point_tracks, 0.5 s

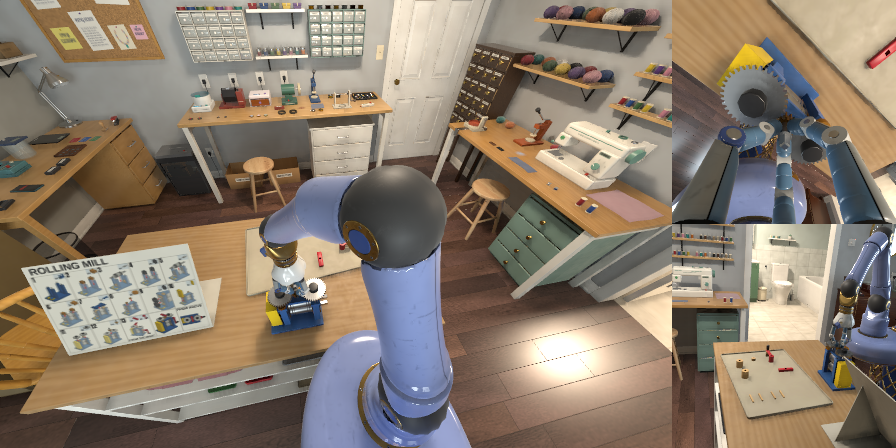R -121 191 662, 3 71 71, 91 -32 28, 10, tips 0 -11 146, 11 7 146, -12 7 146. Base. Camera 784, 0 -70 -72
0: (286.9, 264.3, 0.577)
1: (289.3, 289.7, 0.658)
2: (298.9, 285.7, 0.667)
3: (0.000, -0.011, 0.146)
4: (0.011, 0.007, 0.146)
5: (-0.012, 0.007, 0.146)
base: (0.000, 0.000, 0.000)

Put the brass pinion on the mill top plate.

0: (287.1, 264.9, 0.579)
1: (289.4, 290.1, 0.660)
2: (299.0, 286.1, 0.668)
3: (0.000, -0.012, 0.146)
4: (0.012, 0.007, 0.146)
5: (-0.013, 0.007, 0.146)
